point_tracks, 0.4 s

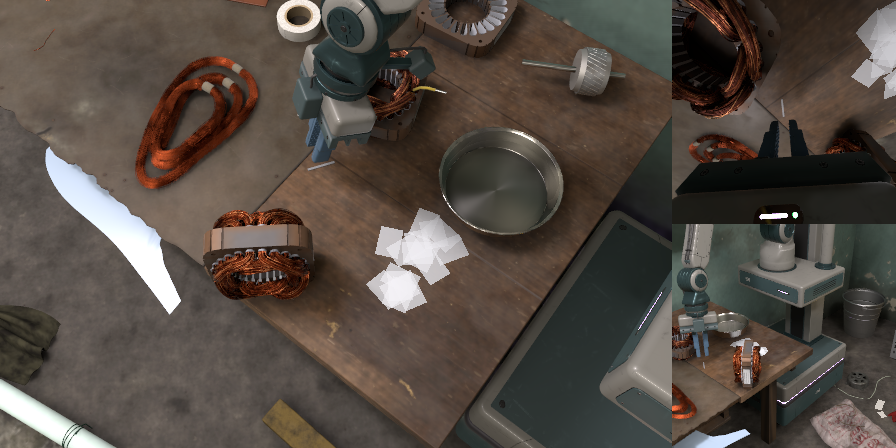R -21 -96 856, -23 49 84, 32 85 -42, 14. Camera 782, 0 -43 -90
0: (340.5, 78.9, 0.755)
1: (313.5, 133.3, 0.863)
2: (322.0, 155.5, 0.849)

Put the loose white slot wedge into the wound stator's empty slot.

0: (329.9, 95.1, 0.777)
1: (311.3, 144.6, 0.888)
2: (319.5, 166.5, 0.874)
